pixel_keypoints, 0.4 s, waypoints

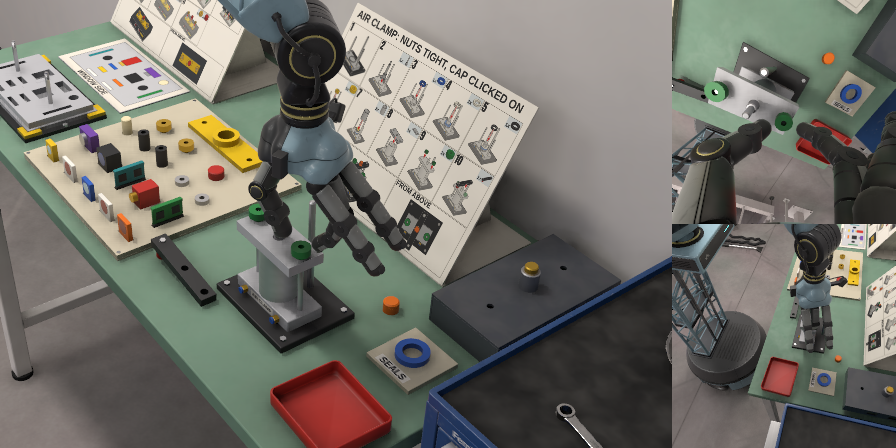R -45 9 1346, -4 80 60, 87 32 -37, 33, tips 0 -29 176, 30 125 157, 0 27 178, -30 125 157. Base. Camera 981, 4 -80 -60

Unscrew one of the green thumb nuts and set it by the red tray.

R467414508449517507480535509t500500500i500500500m500500500r500500500 B500500500
